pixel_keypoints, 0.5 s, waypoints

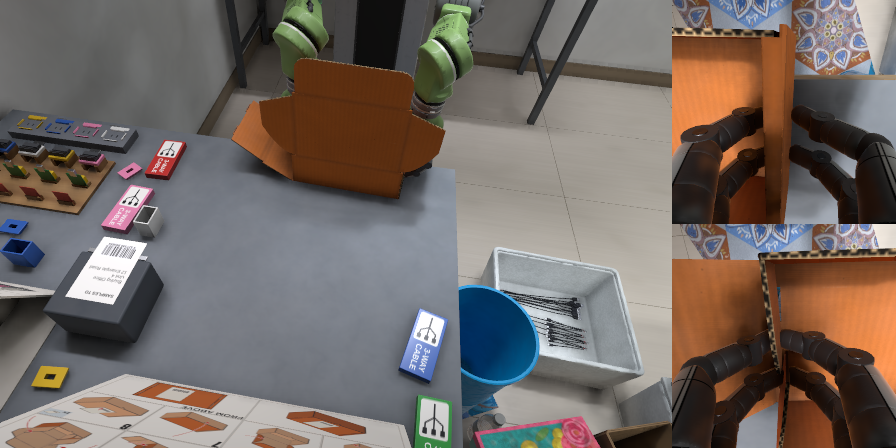R -68 -168 894, -3 61 79, 98 18 -10, 0, tips 18 -11 145, 18 3 143, -18 7 146, -18 -6 145. L 144 -127 876, -15 59 79, 97 25 -1, 7, tips 19 13 144, 18 -11 144, -18 -10 144, -18 11 143. Base. Camera 634, 3 -62 -79

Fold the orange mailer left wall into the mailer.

R467323510464388509473391509t500508497i500489495m500484493r500514494 L601355501570413499563407494t500499499i500506498m500504499r500497499 B500500500
